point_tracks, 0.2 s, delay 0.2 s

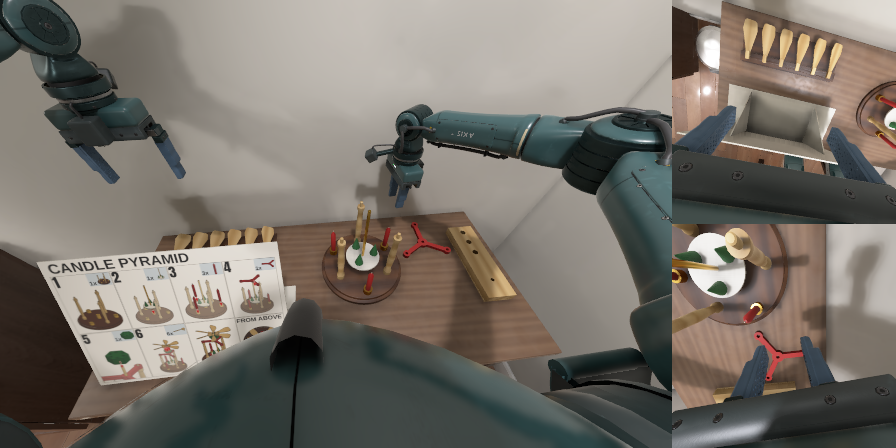R 169 -74 629, 1 68 74, -20 -72 66, 40. L -356 -95 417, 0 67 74, 99 -9 8, 110. Base. Head -7 48. Camera 605, 0 -67 -74
0: (404.4, 158.8, 0.541)
1: (399.3, 203.7, 0.609)
2: (391.1, 190.1, 0.649)
10: (92.1, 103.2, 0.328)
11: (180.5, 169.6, 0.422)
12: (106.4, 174.8, 0.412)
base: (0.000, 0.000, 0.000)
head: (-0.122, 0.837)

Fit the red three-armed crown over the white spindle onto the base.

0: (441.1, 180.0, 0.566)
1: (427.7, 220.9, 0.635)
2: (426.2, 206.6, 0.674)
10: (92.2, 103.3, 0.328)
11: (180.6, 169.7, 0.422)
12: (106.4, 174.9, 0.412)
